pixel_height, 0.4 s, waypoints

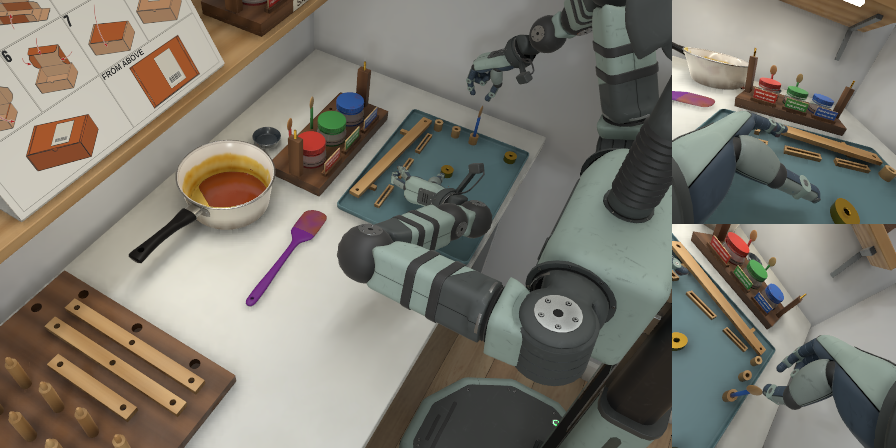R 344 826 1103, 0 100 1, -85 0 53, 12, tips 13 22 104, 13 56 105, 6 36 62, -8 34 55. L 209 921 944, 10 40 91, 99 1 -12, 79, tips 12 7 104, 19 -82 106, 6 -86 105, -8 -34 55. Base. Camera 971, 3 76 65, 100 -3 0

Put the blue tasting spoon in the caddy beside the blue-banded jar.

R482094142499501499499t500500500i500501500m500500500r500500500 L419173050500500500501t500500500i500496498m500500500r500500499 B500500500
